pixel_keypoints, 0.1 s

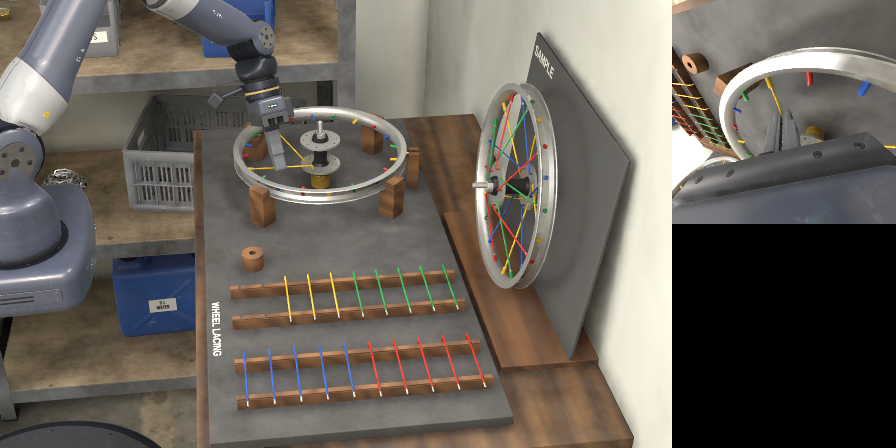R -103 -110 1855, 22 96 18, -29 -12 95, 1. Base. Camera 1036, 0 -83 -56

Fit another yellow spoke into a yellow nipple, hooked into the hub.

R427312500443410501441409498 B500500500
